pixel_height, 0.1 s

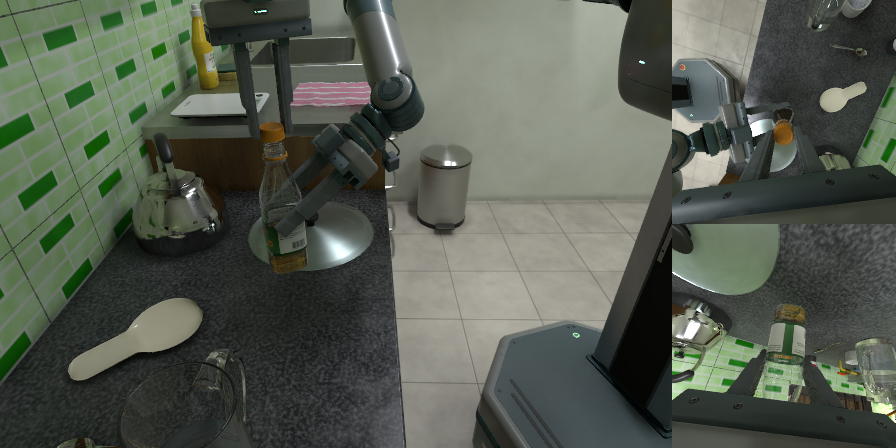R -107 371 617, -75 59 -30, 37 0 -93, 60. L -103 222 620, 0 100 0, -93 0 -38, 35. Camera 530, -2 53 85, 100 4 0

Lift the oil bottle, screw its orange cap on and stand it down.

R278215159500500500498 L270125308500500500495
